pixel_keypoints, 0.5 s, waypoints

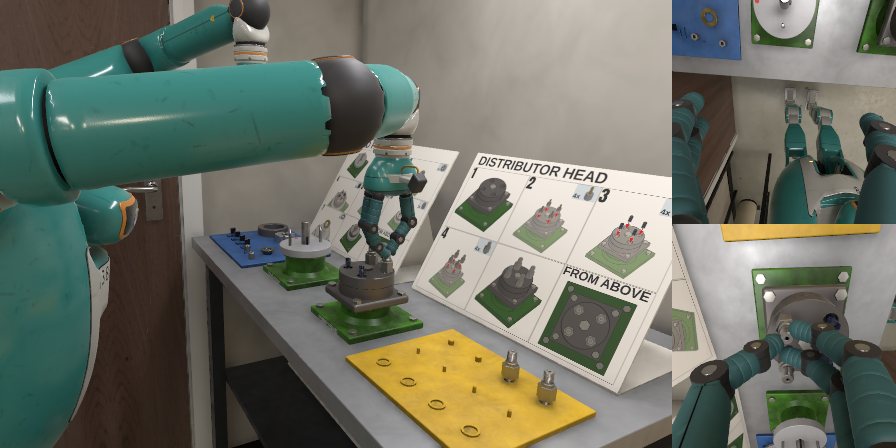R 83 36 813, -3 97 25, -87 10 -48, 0, tips 0 -9 145, 12 12 147, -12 3 145. L -156 -146 934, -2 97 24, 49 22 -85, 126, tips 0 75 145, 12 -74 147, -12 -74 147. Base. Camera 355, 2 -97 -23

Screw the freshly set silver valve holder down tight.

R558423498560535485547530512t500506497i500491497m500498499 L415282500
